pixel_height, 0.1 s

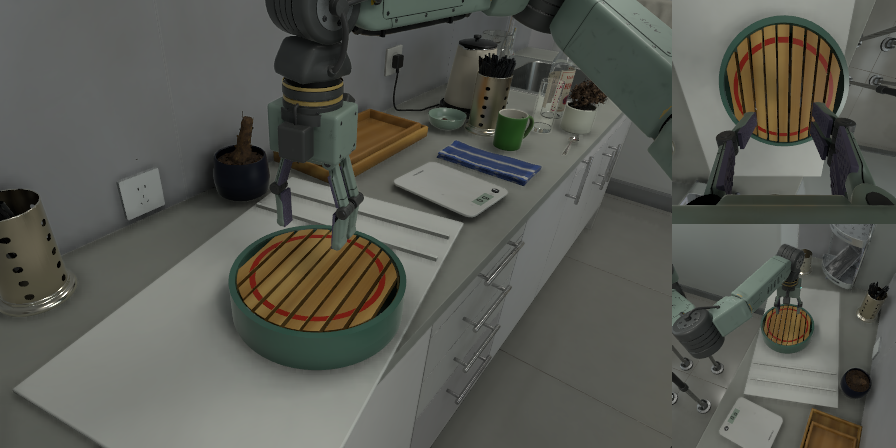R -20 315 493, 0 100 0, 89 0 -45, 70. Base. Camera 467, 1 54 84, 100 -2 0

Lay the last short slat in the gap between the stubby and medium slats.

done
